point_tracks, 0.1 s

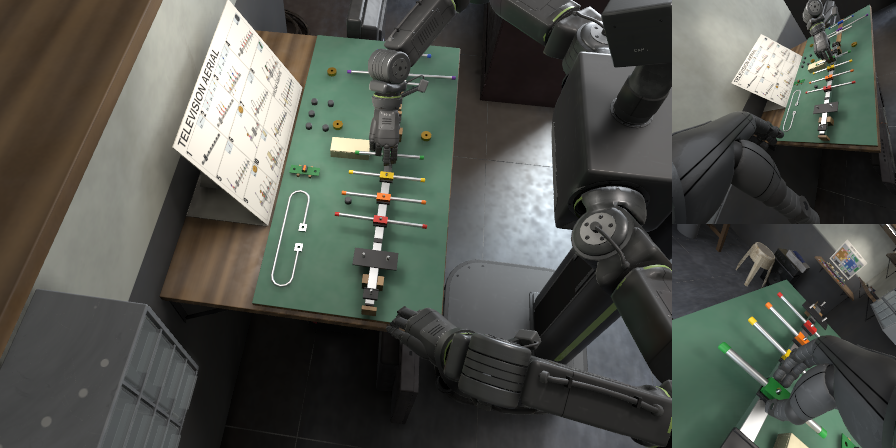R 122 -160 1310, 3 50 87, -7 87 -49, 21, tips 12 22 105, 20 56 105, 6 56 105, -8 34 54, -18 33 49. L 137 177 841, 3 50 87, 58 70 -42, 81, tips 13 10 103, 18 -89 104, 3 -90 105, -11 -90 102, -24 -88 86. Base. Camera 1122, -2 -50 -87
0: (391.4, 118.7, 1.206)
1: (388.5, 145.9, 1.320)
2: (388.1, 160.4, 1.300)
3: (0.012, 0.022, 0.105)
4: (0.020, 0.056, 0.105)
5: (0.006, 0.056, 0.105)
6: (-0.008, 0.034, 0.054)
7: (-0.018, 0.033, 0.049)
10: (439.0, 314.2, 0.737)
11: (451.0, 371.6, 0.819)
12: (406.7, 317.4, 0.862)
13: (0.013, 0.010, 0.103)
14: (0.018, -0.089, 0.104)
15: (0.003, -0.090, 0.105)
16: (-0.011, -0.090, 0.102)
17: (-0.024, -0.088, 0.086)
base: (0.000, 0.000, 0.000)

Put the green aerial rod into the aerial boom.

0: (391.9, 118.6, 1.206)
1: (389.0, 145.9, 1.320)
2: (387.7, 160.3, 1.300)
3: (0.012, 0.024, 0.105)
5: (0.006, 0.057, 0.105)
6: (-0.008, 0.034, 0.056)
10: (439.2, 314.0, 0.737)
11: (451.1, 371.5, 0.819)
12: (406.8, 317.3, 0.862)
